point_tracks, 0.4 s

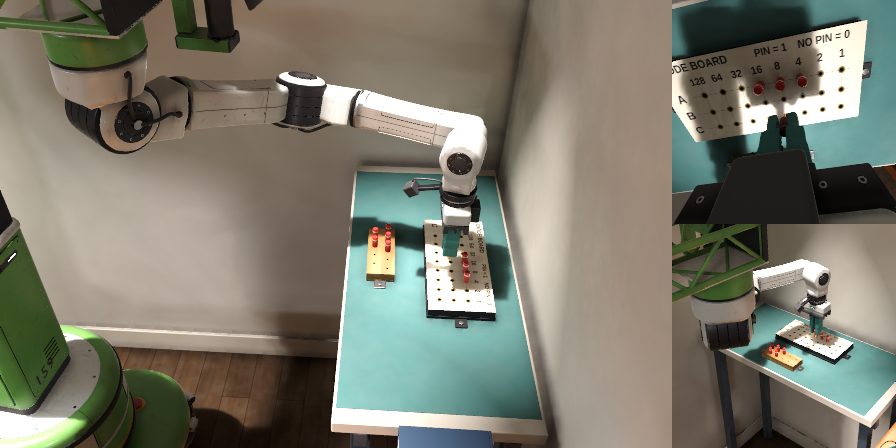R 229 48 1318, 0 78 63, -8 63 -78, 11. Base. Camera 1778, -1 -78 -63
0: (455.6, 198.8, 1.243)
1: (448.3, 241.7, 1.330)
2: (449.2, 251.6, 1.306)
base: (0.000, 0.000, 0.000)

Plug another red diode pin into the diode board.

0: (459.3, 208.2, 1.252)
1: (452.4, 251.7, 1.336)
2: (453.1, 258.2, 1.320)
